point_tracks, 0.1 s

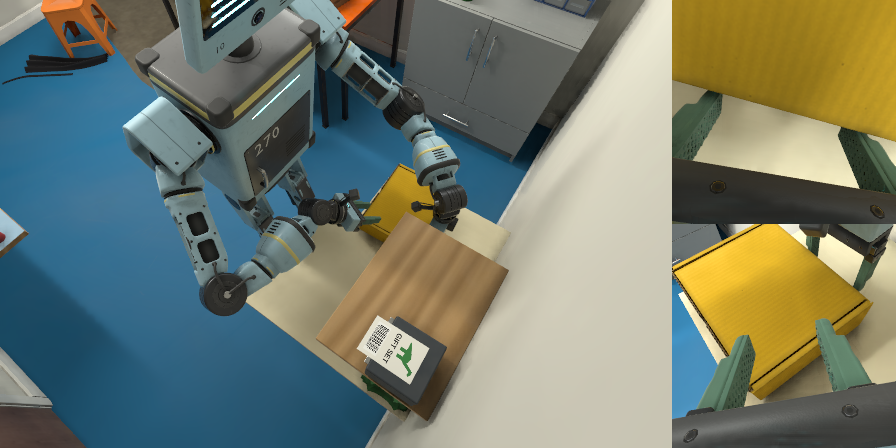R 105 -34 1136, 77 0 64, 45 71 -54, 51. L 322 31 1235, 3 48 88, 50 -77 40, 96. Base. Camera 1936, -3 -46 -89
0: (339.5, 211.0, 1.060)
1: (364.4, 203.4, 1.155)
2: (376.3, 220.0, 1.117)
10: (442.4, 214.1, 1.129)
11: (441.1, 218.8, 1.258)
12: (427.2, 246.6, 1.212)
base: (0.000, 0.000, 0.000)

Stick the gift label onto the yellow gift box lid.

0: (334.4, 218.7, 1.040)
1: (362.9, 208.2, 1.127)
2: (372.9, 227.4, 1.094)
10: (442.3, 214.1, 1.130)
11: (441.0, 218.8, 1.259)
12: (427.0, 246.6, 1.212)
